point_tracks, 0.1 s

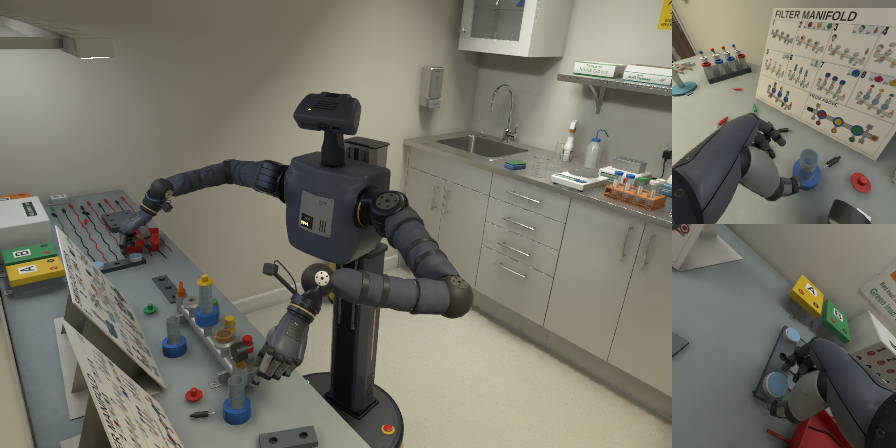R -652 91 1714, -5 93 36, -81 17 -56, 28, tips 15 17 124, 15 76 125, 6 43 74, -10 40 66, -21 39 59. L -160 297 1061, -58 76 30, -1 -38 93, 32, tips 15 -15 124, 15 -79 126, 7 -43 74, -10 -40 66, -21 -39 59. Base. Camera 793, 4 -93 -38
0: (131.1, 216.6, 1.670)
1: (141.8, 249.7, 1.727)
2: (126.7, 252.6, 1.700)
3: (0.015, 0.017, 0.124)
4: (0.015, 0.076, 0.125)
5: (0.006, 0.043, 0.074)
6: (-0.010, 0.040, 0.066)
7: (-0.021, 0.039, 0.059)
10: (288.3, 329.0, 1.025)
11: (256.8, 362.7, 1.084)
12: (253.6, 379.0, 1.037)
13: (0.015, -0.015, 0.124)
14: (0.015, -0.079, 0.126)
15: (0.007, -0.043, 0.074)
16: (-0.010, -0.040, 0.066)
17: (-0.021, -0.039, 0.059)
base: (0.000, 0.000, 0.000)

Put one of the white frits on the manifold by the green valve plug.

0: (131.5, 219.6, 1.674)
1: (141.1, 252.7, 1.729)
2: (128.0, 255.3, 1.706)
3: (0.015, 0.022, 0.124)
4: (0.015, 0.071, 0.125)
5: (0.006, 0.043, 0.075)
6: (-0.010, 0.041, 0.066)
7: (-0.021, 0.039, 0.060)
10: (288.5, 329.1, 1.024)
11: (256.9, 362.8, 1.084)
12: (253.7, 379.1, 1.036)
